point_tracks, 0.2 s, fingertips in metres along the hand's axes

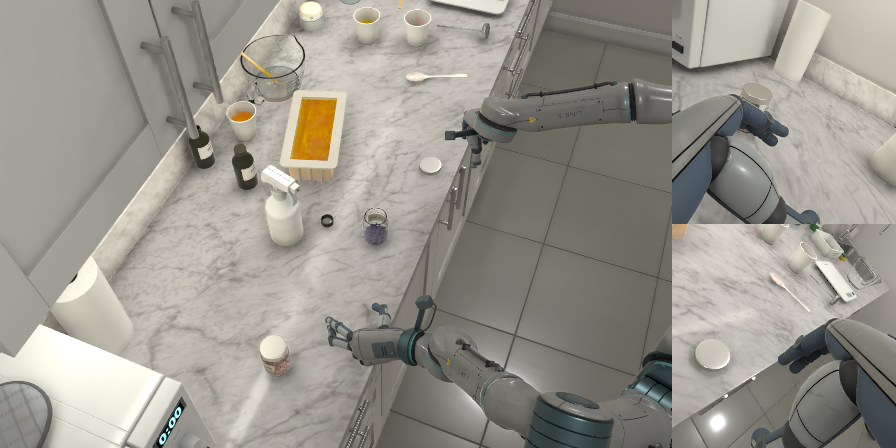R 292 -164 1534, 5 59 81, -4 -81 59, 68, tips 15 6 122, 23 89 123, 6 90 123, -8 32 78, -19 32 71. L 34 175 1343, -29 -34 89, 93 -33 18, 78, tips 15 -1 122, 24 -94 122, 6 -94 123, -8 -31 78, -18 -32 70. Camera 1274, -5 -59 -80
0: (476.5, 107.0, 1.437)
1: (473.5, 162.4, 1.508)
2: (467.5, 132.0, 1.559)
3 thumb: (0.015, 0.006, 0.122)
4 index: (0.023, 0.089, 0.123)
5 middle: (0.006, 0.090, 0.123)
6 ring: (-0.008, 0.032, 0.078)
7 little: (-0.019, 0.032, 0.071)
10: (374.8, 347.4, 1.236)
11: (376.6, 306.5, 1.352)
12: (328.9, 325.0, 1.334)
13 thumb: (0.015, -0.001, 0.122)
14 index: (0.024, -0.094, 0.122)
15 middle: (0.006, -0.094, 0.123)
16 ring: (-0.008, -0.031, 0.078)
17 little: (-0.018, -0.032, 0.070)

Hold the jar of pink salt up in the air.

0: (489.7, 108.6, 1.418)
1: (483.4, 165.0, 1.488)
2: (483.0, 134.2, 1.540)
6 ring: (-0.008, 0.031, 0.077)
7 little: (-0.018, 0.032, 0.071)
10: (368.6, 368.0, 1.210)
11: (362.5, 325.4, 1.327)
12: (316.7, 350.4, 1.301)
13 thumb: (0.015, 0.000, 0.122)
16 ring: (-0.009, -0.031, 0.077)
17 little: (-0.017, -0.032, 0.071)
